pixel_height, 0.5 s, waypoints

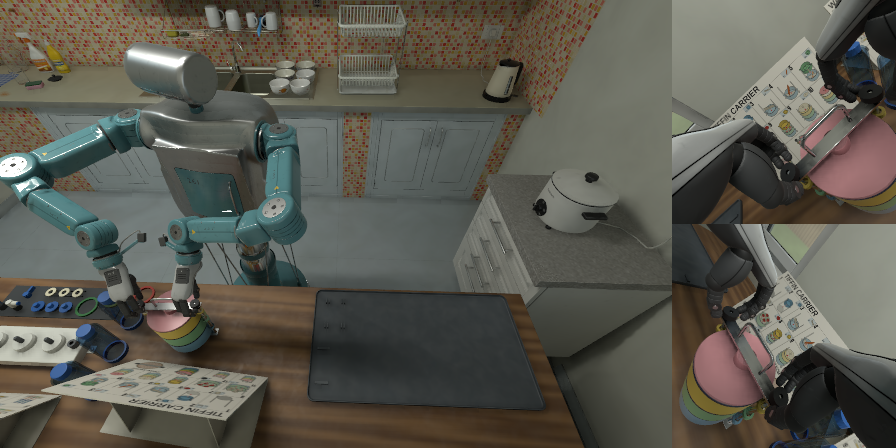R -563 783 407, 0 100 0, 38 0 -93, 31, tips 15 24 124, 21 70 125, 4 70 125. L -409 782 408, 0 100 0, 3 0 100, 31, tips 16 -24 124, 22 -70 126, 4 -70 125. Base. Camera 991, 0 74 67, 100 0 0

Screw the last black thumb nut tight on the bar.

R138302208500498500501t500500500i500500500m500500500 L193302208500498499501t500500500i499500500m500499500 B500500500
